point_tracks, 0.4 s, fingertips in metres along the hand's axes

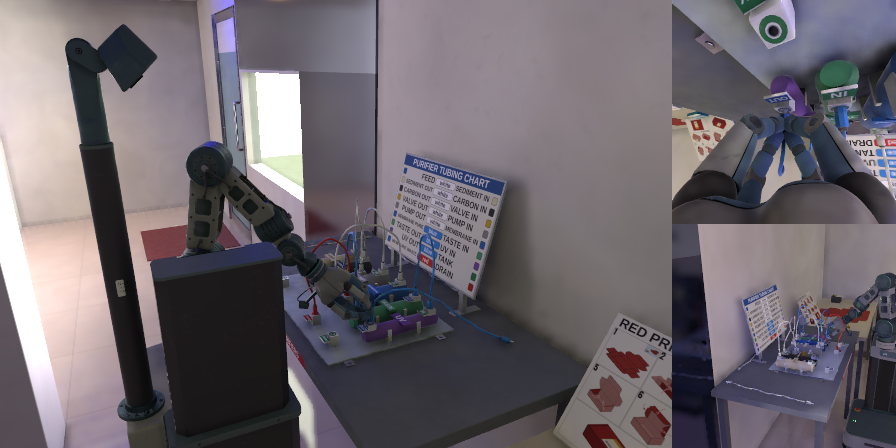R 78 231 1293, 74 64 20, 48 -72 51, 3, tips 0 -9 159, 10 0 159, 0 13 158, -14 0 158. Base. Camera 728, -2 -95 -32
0: (330.7, 282.6, 1.269)
1: (362.5, 314.0, 1.287)
2: (366.4, 306.9, 1.299)
3 thumb: (0.000, -0.009, 0.159)
4 index: (0.010, 0.000, 0.159)
5 middle: (0.000, 0.013, 0.158)
6 ring: (-0.014, 0.000, 0.158)
base: (0.000, 0.000, 0.000)

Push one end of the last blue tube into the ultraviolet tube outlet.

0: (330.6, 281.8, 1.268)
1: (362.6, 312.8, 1.287)
2: (366.0, 306.8, 1.298)
3 thumb: (0.000, -0.001, 0.155)
4 index: (-0.001, 0.000, 0.153)
5 middle: (0.000, 0.004, 0.153)
6 ring: (-0.004, 0.000, 0.153)
